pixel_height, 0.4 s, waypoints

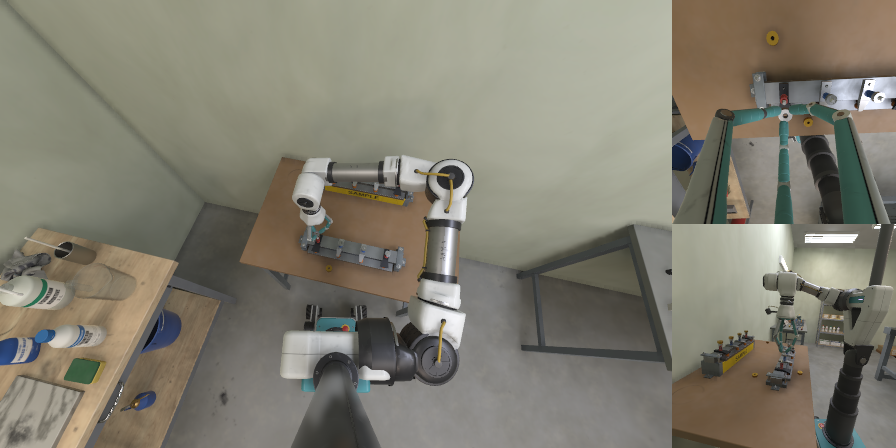R -78 873 360, 0 100 0, 69 0 -72, 16, tips 0 -11 198, 13 8 199, -14 8 199. Base. Camera 1026, 0 91 41, 100 0 0

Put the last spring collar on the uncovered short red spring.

R316232128500500500486t500508498i488493496m514493494 B500500500
